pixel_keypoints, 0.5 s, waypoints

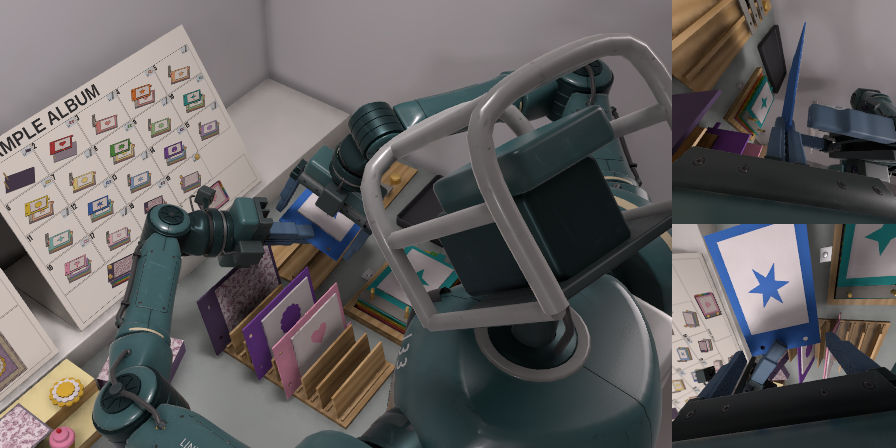R -28 4 1214, -39 59 71, 81 59 -4, 110. L -48 15 1230, 89 2 46, 38 -60 -71, 2. Base. Camera 1037, 0 -71 -70

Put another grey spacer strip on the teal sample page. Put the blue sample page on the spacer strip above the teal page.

R509439512441475510511551511 L391512500469508501465519498 B500500500
